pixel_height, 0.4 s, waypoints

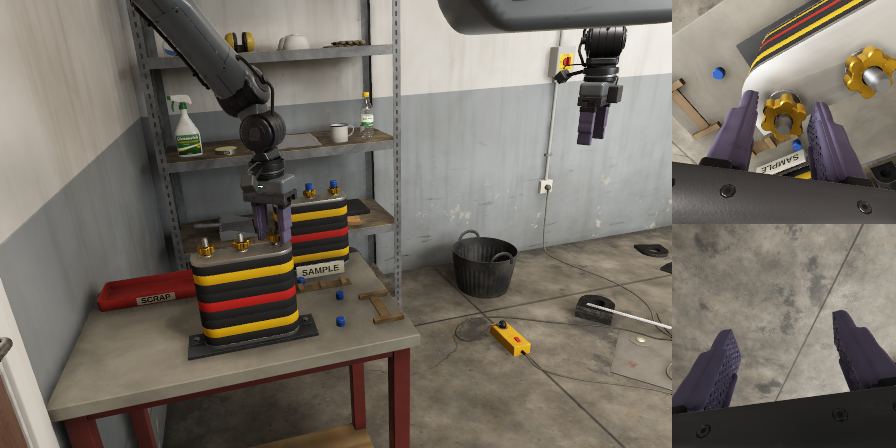R 580 225 1074, 0 100 0, 71 0 71, 76. L -144 346 866, 0 100 0, -91 0 42, 42. Base. Camera 573, -2 36 93, 100 5 0

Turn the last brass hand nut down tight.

L273233227500396500460
